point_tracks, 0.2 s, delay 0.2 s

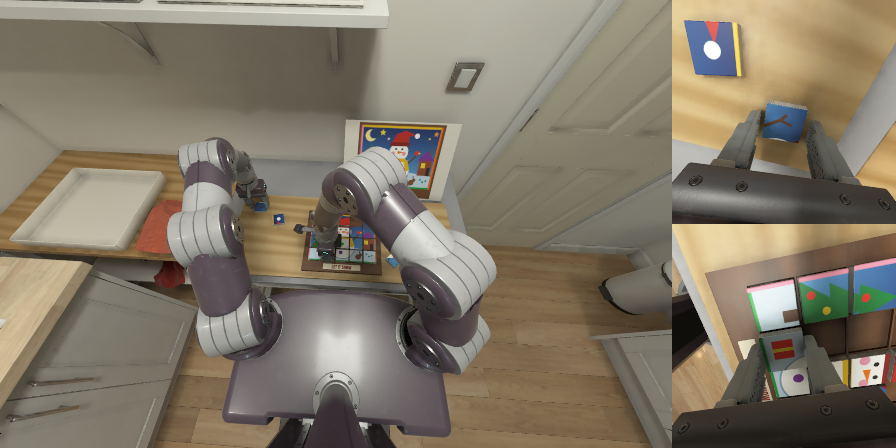R -28 100 784, 0 52 86, 6 -86 52, 44. L -308 -79 901, 0 51 86, -100 5 -3, 53. Base. Camera 774, 0 -51 -86
0: (325.6, 235.5, 0.681)
1: (326.3, 260.2, 0.767)
2: (327.7, 243.3, 0.800)
10: (248.4, 183.5, 0.798)
11: (249.3, 203.8, 0.900)
12: (267.6, 202.8, 0.902)
base: (0.000, 0.000, 0.000)

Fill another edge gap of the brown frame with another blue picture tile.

0: (325.8, 237.0, 0.688)
1: (326.5, 260.2, 0.777)
2: (327.7, 245.5, 0.805)
10: (249.3, 185.3, 0.806)
11: (250.0, 205.1, 0.908)
12: (268.2, 204.2, 0.910)
